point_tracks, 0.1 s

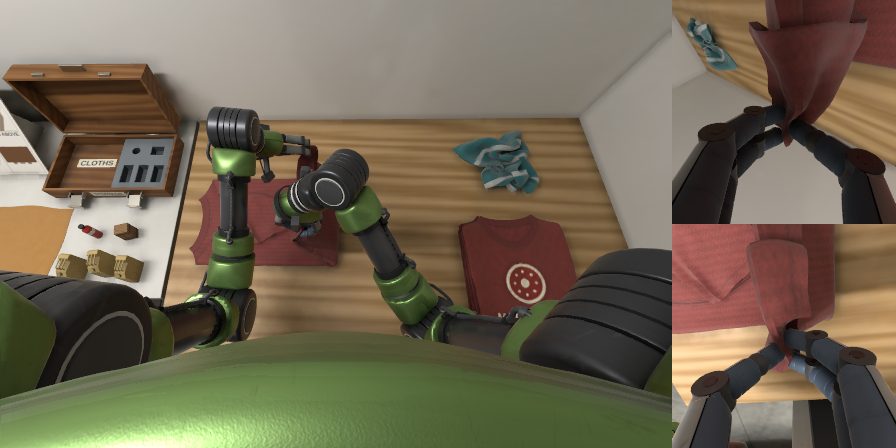R -79 9 675, -7 37 92, 100 7 4, 0, tips 0 -7 144, 12 8 145, -12 8 147. L -81 -183 753, 67 -7 73, -74 0 68, 2, tips 0 12 144, 12 -7 147, -12 -6 147. Base. Head 0 68. Camera 827, 0 -37 -93
0: (296.7, 203.8, 0.564)
1: (294.8, 226.8, 0.675)
2: (303.8, 227.5, 0.676)
3: (0.000, -0.007, 0.144)
4: (0.012, 0.008, 0.145)
5: (-0.012, 0.008, 0.147)
10: (260.7, 143.0, 0.665)
11: (299.3, 149.8, 0.760)
12: (305.1, 148.3, 0.746)
13: (0.000, 0.012, 0.144)
14: (0.012, -0.007, 0.147)
15: (-0.012, -0.006, 0.147)
base: (0.000, 0.000, 0.000)
head: (-0.002, 1.185)

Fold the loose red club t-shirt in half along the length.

0: (294.3, 203.9, 0.564)
1: (292.9, 226.9, 0.675)
2: (302.0, 227.6, 0.676)
3: (0.000, 0.019, 0.128)
4: (0.012, -0.012, 0.135)
5: (-0.012, -0.016, 0.135)
10: (258.8, 143.2, 0.666)
11: (297.9, 149.8, 0.760)
12: (303.2, 148.4, 0.747)
13: (0.000, -0.014, 0.129)
14: (0.012, 0.017, 0.134)
15: (-0.012, 0.017, 0.134)
base: (0.000, 0.004, 0.000)
